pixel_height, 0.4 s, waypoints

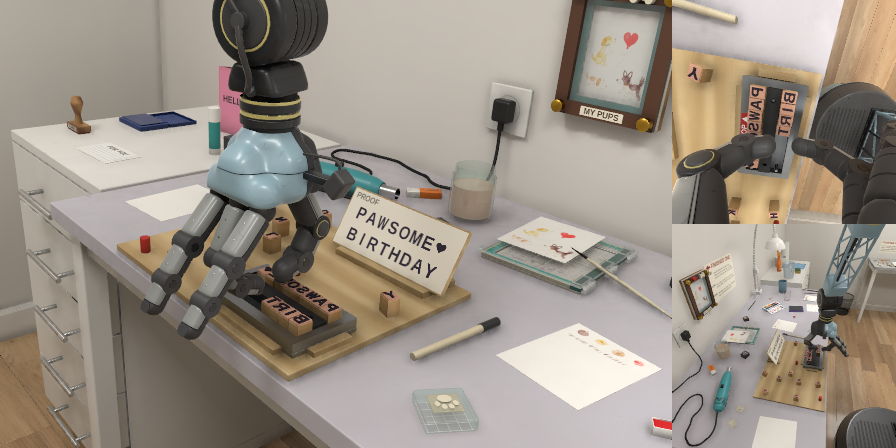R -55 342 652, 1 100 0, -67 1 -74, 18, tips 0 -22 158, 30 124 158, 0 19 161, -30 123 158. Base. Camera 399, 2 38 92, 100 -5 0

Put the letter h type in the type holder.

R246267061500421500501t500501500i500500499m500501500r500501500 B500500500
